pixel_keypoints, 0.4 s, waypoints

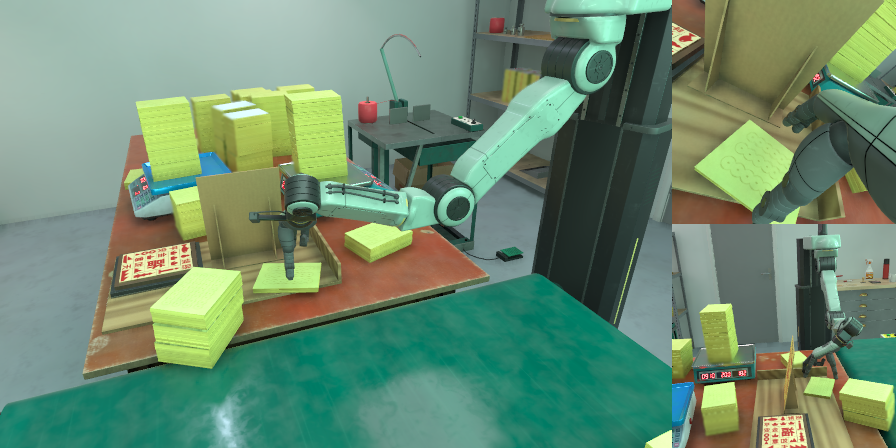R -116 82 1165, -6 87 49, -11 -49 86, 115, tips 19 -13 147, 30 125 149, 8 126 150, -13 48 80. Base. Camera 1439, -4 -90 -44

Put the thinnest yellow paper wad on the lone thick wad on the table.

R446512521448597520454552519t500500500i500500500m500500500r500500500 B500500500
